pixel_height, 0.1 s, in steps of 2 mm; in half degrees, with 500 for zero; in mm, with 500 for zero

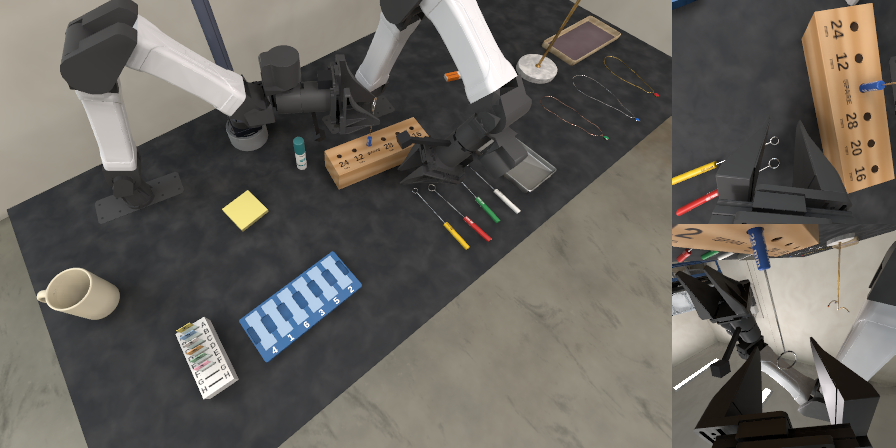R 79 516 532, 100 1 9, -9 1 100, 65. L 155 611 437, -43 90 0, -5 -3 100, 35. Camera 1484, 0 89 45, 100 -1 0

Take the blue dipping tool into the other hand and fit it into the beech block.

R359101498498501506500 L403173437500500500500
